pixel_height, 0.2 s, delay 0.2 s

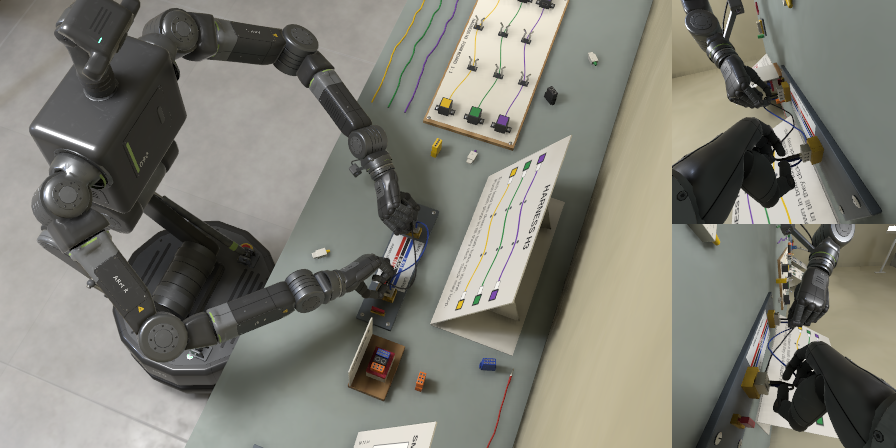R 60 1663 741, 76 61 -21, 41 -21 88, 0, tips 18 36 106, 19 58 107, 7 43 70, -10 41 61, -21 39 57. L 126 1660 895, 81 46 -37, 38 7 92, 0, tips 17 -35 106, 18 -58 107, 6 -43 70, -10 -41 63, -22 -40 55. Base. Camera 1724, -3 88 48, 100 4 0

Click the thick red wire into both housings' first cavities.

R380278081502503502508t500495500i499505500m499501504r500500503l500500502 L413221070500500500508t500505500i500494500m500500505r500500503l500500503 B500500500
